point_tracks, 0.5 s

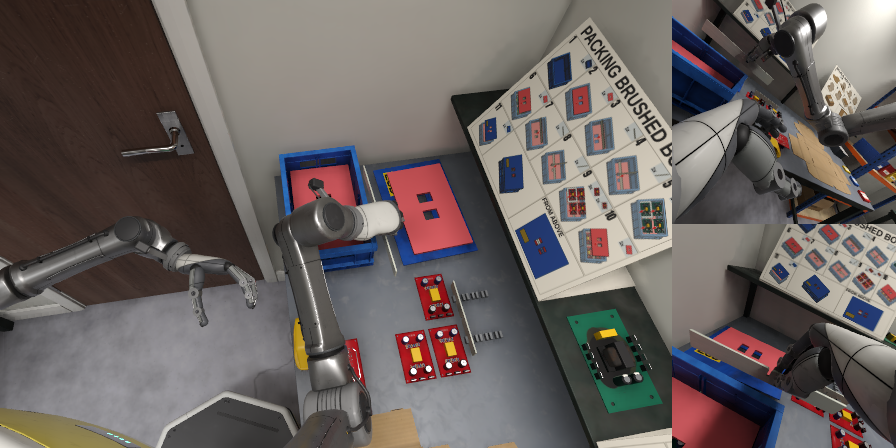R 100 -1 905, 14 23 96, 96 -27 -8, 0, tips 17 44 134, 25 58 136, 7 58 135, -11 46 60. L -222 175 831, 37 89 -25, -92 33 -19, 81, tips 11 -2 134, 24 -100 135, 6 -99 135, -11 -100 132. Base. Camera 1766, 0 -48 -88
0: (378.2, 208.4, 0.789)
1: (375.9, 223.8, 0.906)
2: (384.7, 221.4, 0.904)
3: (0.017, 0.044, 0.134)
4: (0.025, 0.058, 0.136)
5: (0.007, 0.058, 0.135)
6: (-0.011, 0.046, 0.060)
10: (208.0, 255.1, 0.861)
11: (200.7, 318.5, 0.821)
12: (249.3, 300.0, 0.840)
13: (0.011, -0.002, 0.134)
14: (0.024, -0.100, 0.135)
15: (0.006, -0.099, 0.135)
16: (-0.011, -0.100, 0.132)
base: (0.000, 0.000, 0.000)

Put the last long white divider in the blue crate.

0: (329.4, 179.7, 0.822)
1: (330.2, 198.6, 0.938)
2: (338.8, 197.0, 0.938)
3: (0.018, 0.060, 0.128)
4: (0.024, 0.049, 0.132)
5: (0.007, 0.052, 0.132)
10: (207.5, 255.0, 0.861)
11: (200.2, 318.4, 0.821)
12: (248.9, 299.9, 0.840)
